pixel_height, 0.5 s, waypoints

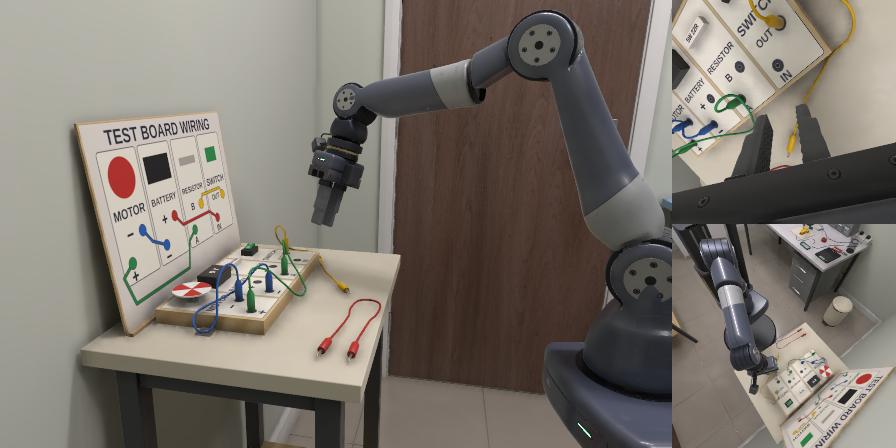R -23 239 930, -27 95 -17, 56 30 77, 25. Base. Camera 349, 0 26 97, 100 -1 0

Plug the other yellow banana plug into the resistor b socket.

R332231095468528449500 B500500500
